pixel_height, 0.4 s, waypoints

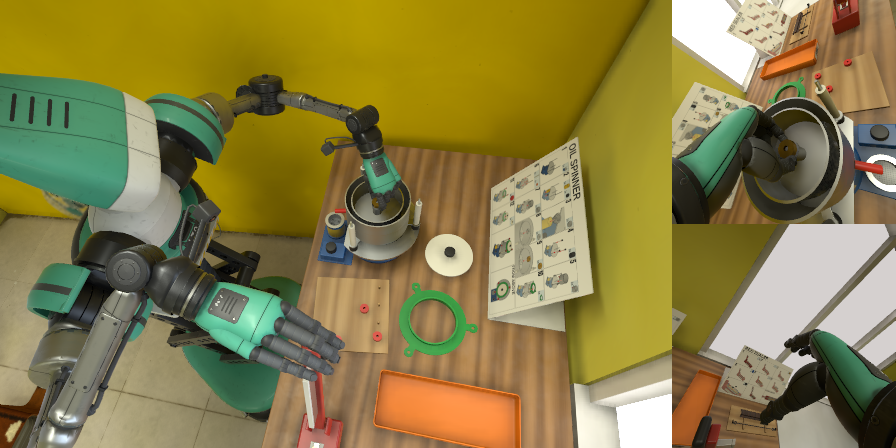R -92 558 148, 46 87 -19, 80 -50 -33, 96, tips 15 -12 123, 21 106 124, 4 106 125, -13 107 122, -28 104 102. L 32 934 601, 0 100 0, -41 0 91, 12, tips 16 -29 124, 15 -67 125, 6 -45 63, -10 -43 56, -22 -42 51. Base. Camera 1129, -7 86 50, 100 8 0

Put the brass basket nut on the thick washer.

R300338571 L376200194500500500505t500503500i500497500m500500500r500500500l501501501 B500500500
